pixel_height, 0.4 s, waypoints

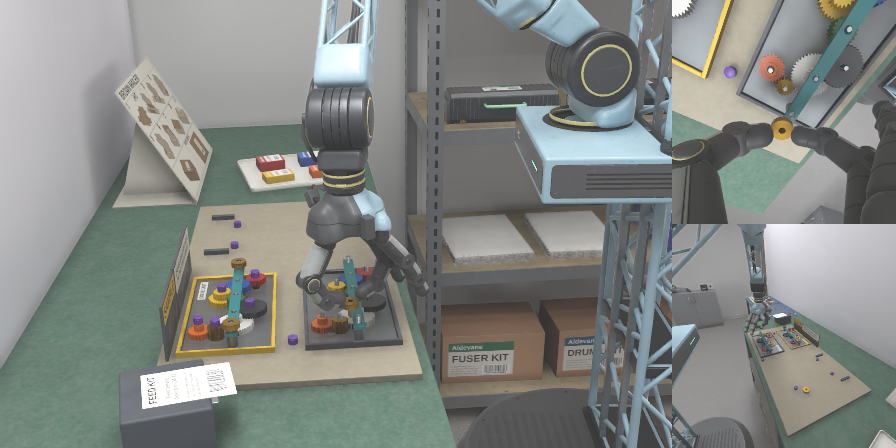R 4 554 1078, 3 100 1, 86 -3 51, 18, tips 0 -23 158, 30 105 171, 0 18 160, -30 105 171. Base. Camera 639, -1 37 93, 100 3 0

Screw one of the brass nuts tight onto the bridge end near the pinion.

R358297084500490499485t500502499i500500500m500496499r500500500 B500500500
